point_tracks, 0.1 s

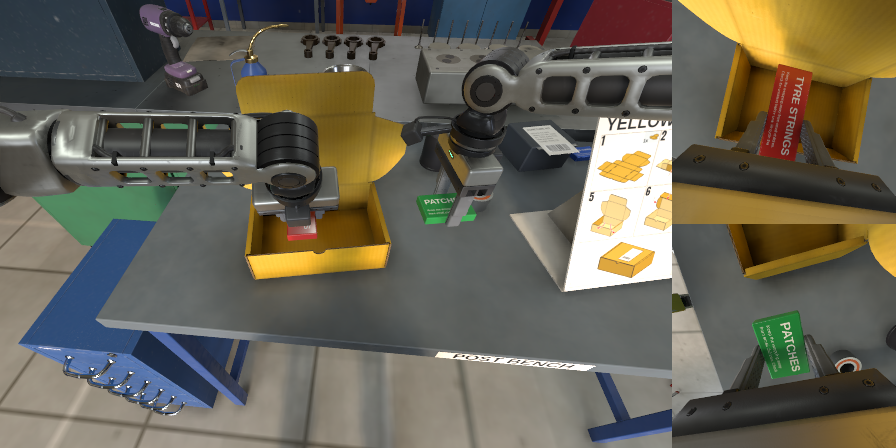R 188 -32 518, 0 66 75, -10 -75 65, 54. L -58 -19 509, -5 26 96, 99 -8 7, 47. Base. Head 0 49. Camera 498, 0 -66 -76
0: (469.8, 144.1, 0.427)
1: (453.7, 220.7, 0.494)
2: (438.8, 189.4, 0.542)
10: (294.4, 183.8, 0.393)
11: (320.3, 210.0, 0.511)
12: (280.0, 213.0, 0.507)
base: (0.000, 0.000, 0.000)
head: (0.001, 0.855)

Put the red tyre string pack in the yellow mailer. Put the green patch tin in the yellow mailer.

0: (469.7, 144.0, 0.427)
1: (453.2, 219.8, 0.495)
2: (439.0, 190.0, 0.541)
10: (297.9, 183.1, 0.394)
11: (322.2, 209.3, 0.512)
12: (284.1, 212.2, 0.508)
